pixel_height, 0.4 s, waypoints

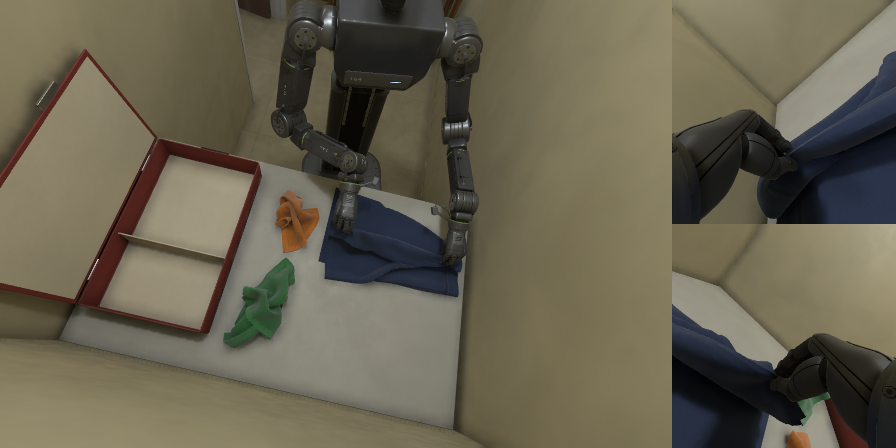R 133 978 355, -5 90 -43, -11 -43 -90, 0, tips 15 33 104, 19 46 105, 7 43 106, -10 39 102, -23 40 92. L 456 1027 276, -3 95 -32, 9 32 94, 1, tips 12 -29 105, 18 -42 105, 2 -42 107, -10 -38 102, -23 -40 92. Base. Camera 1097, 9 93 35, 99 -10 0

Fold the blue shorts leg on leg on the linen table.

R347219099498501500500t503534480i497481491m497489494r500500500l500500500 L441258061498502500499t506461478i496521488m503513493r500499500l500499500
